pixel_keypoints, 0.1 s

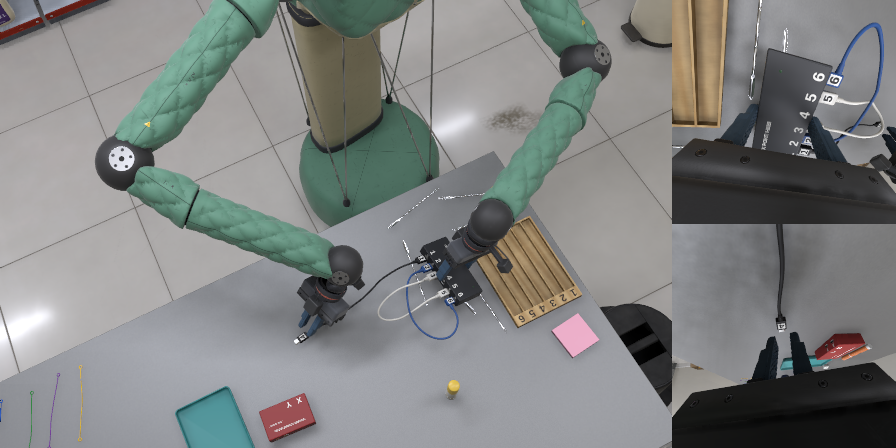R -64 236 1702, -38 71 60, 68 65 -34, 18. L 276 105 1720, -25 54 80, -83 30 -46, 70. Camera 1692, -6 -41 -91

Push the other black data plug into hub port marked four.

R490602501466643501477660501 L637525500604574501630557498
